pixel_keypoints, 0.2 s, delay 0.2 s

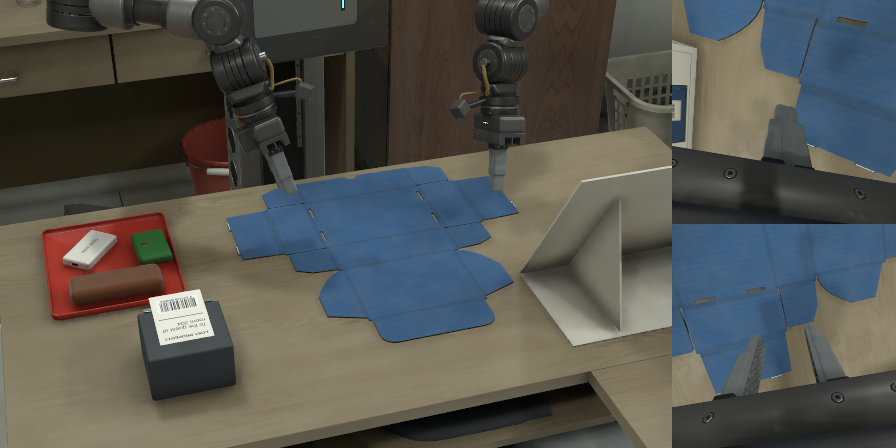R -82 -67 1779, 34 87 35, 28 26 -92, 41. L 278 -69 1879, -1 98 17, -29 -17 94, 0. Base. Camera 1045, 0 -83 -55

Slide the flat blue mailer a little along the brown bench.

R419394508431500487432503507 L660377506665478504670480504 B500500500
